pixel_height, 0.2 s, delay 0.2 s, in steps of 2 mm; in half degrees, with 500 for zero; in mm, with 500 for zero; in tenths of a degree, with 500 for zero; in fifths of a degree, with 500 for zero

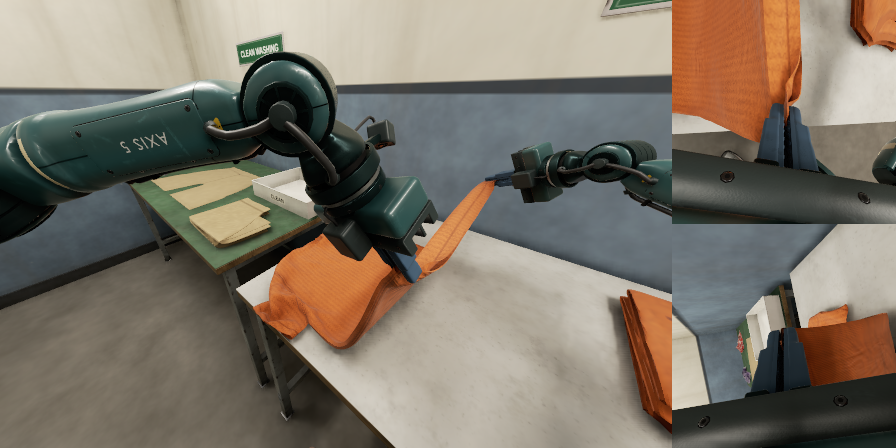R 389 185 535, -26 45 86, 37 86 -34, 3. L 84 180 204, 55 83 8, 57 -30 -76, 3. Base. Head -5 30. Camera 1265, 0 50 87, 100 0 0

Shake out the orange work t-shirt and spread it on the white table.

R477177540500500500497 L381257543500500500502 B480480499 E500500
